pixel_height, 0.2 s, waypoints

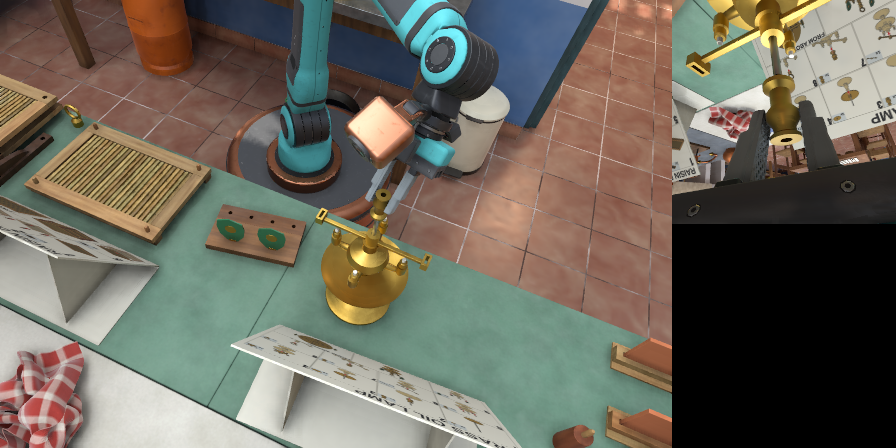R 117 564 449, -37 82 -44, 77 0 -64, 26. Camera 890, 6 81 58, 100 -8 0

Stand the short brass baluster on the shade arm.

R380204313500500500474
